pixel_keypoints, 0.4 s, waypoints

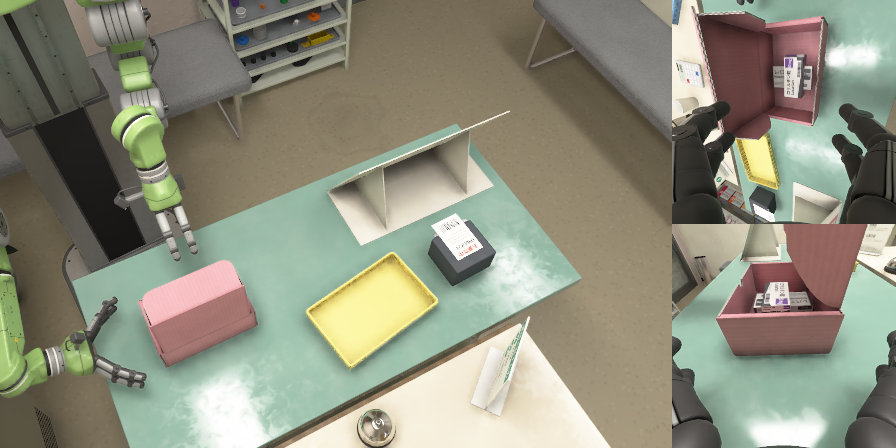R -456 260 1424, 82 -17 54, 46 76 -46, 126, tips 18 -99 128, 18 100 130, -18 100 130, -18 -100 130. L -334 26 1343, 16 81 57, -41 -47 78, 110, tips 19 63 147, 18 -62 147, -18 -62 146, -18 63 147. Base. Camera 2266, 3 -53 -85

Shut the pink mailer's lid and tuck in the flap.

R247692510291630510312711510t500500500i500500500m500500500r500500500 L324456487337505486349550489t500496499i500503499m500504500r500497499 B500500500
